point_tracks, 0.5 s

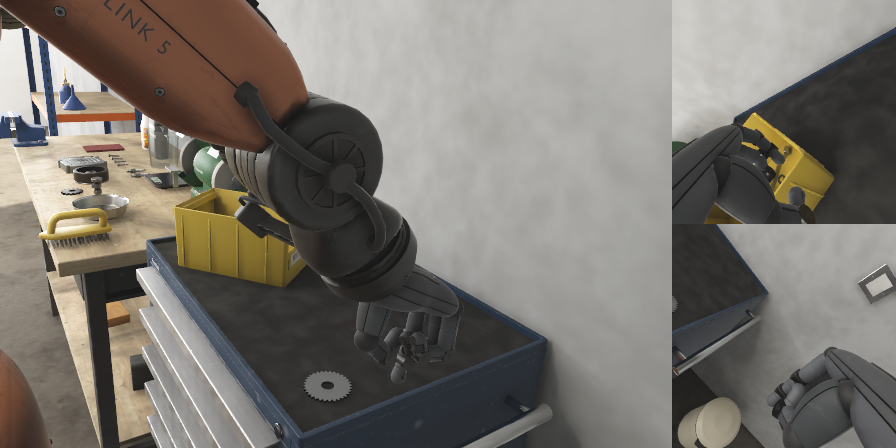R 51 119 425, -6 94 34, 83 -14 54, 0, tips 17 37 67, 15 40 104, 5 37 62, -8 34 56. L -116 -16 926, 3 98 20, -51 18 -84, 18, tips 14 -18 91, 14 -60 91, 5 -37 63, -8 -34 55. Camera 455, 6 -94 -34
0: (415.0, 231.9, 0.385)
1: (388.8, 376.1, 0.420)
2: (408.0, 368.7, 0.430)
3: (0.017, 0.037, 0.067)
4: (0.015, 0.040, 0.104)
5: (0.005, 0.037, 0.062)
6: (-0.008, 0.034, 0.056)
10: (264.2, 144.1, 0.902)
11: (261.3, 215.6, 0.910)
12: (274.7, 211.9, 0.942)
13: (0.014, -0.018, 0.091)
14: (0.014, -0.060, 0.091)
15: (0.005, -0.037, 0.063)
16: (-0.008, -0.034, 0.055)

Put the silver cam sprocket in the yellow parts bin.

0: (415.1, 232.0, 0.385)
1: (388.9, 376.1, 0.420)
2: (408.1, 368.8, 0.430)
4: (0.014, 0.041, 0.105)
5: (0.005, 0.036, 0.062)
6: (-0.008, 0.034, 0.055)
10: (280.2, 160.9, 0.820)
11: (270.7, 237.8, 0.838)
12: (289.8, 234.4, 0.860)
13: (0.014, -0.019, 0.091)
15: (0.005, -0.036, 0.063)
16: (-0.008, -0.034, 0.056)
